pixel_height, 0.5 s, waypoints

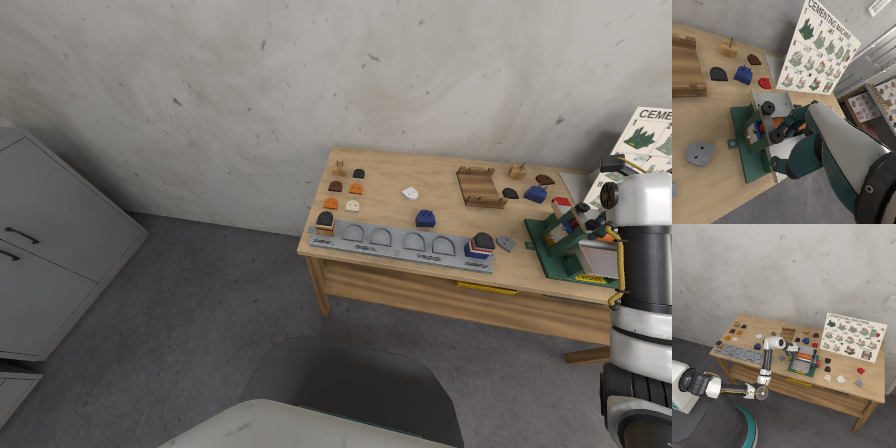R 585 421 294, 0 100 0, 81 0 58, 41, tips 15 21 124, 25 77 126, 6 77 126, -10 40 66, -21 39 59. Base. Camera 578, -2 80 60, 100 2 0

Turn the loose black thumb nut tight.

R595223155499411500494t500500500i498495499m500495499r500500500l500500500 B500500500
